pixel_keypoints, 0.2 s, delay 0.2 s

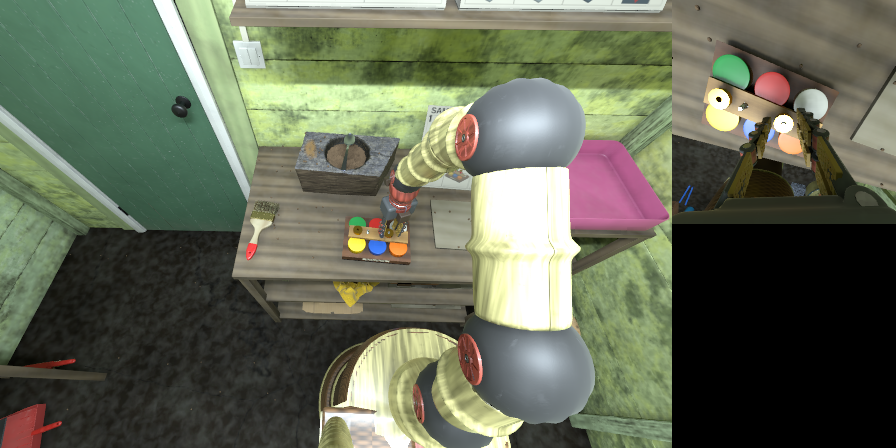R 178 22 950, 0 50 86, 95 -28 16, 42. Base. Head 2 60. Camera 1718, 0 -50 -86

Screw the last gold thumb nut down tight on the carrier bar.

R549470469536508469551494476 B500500500
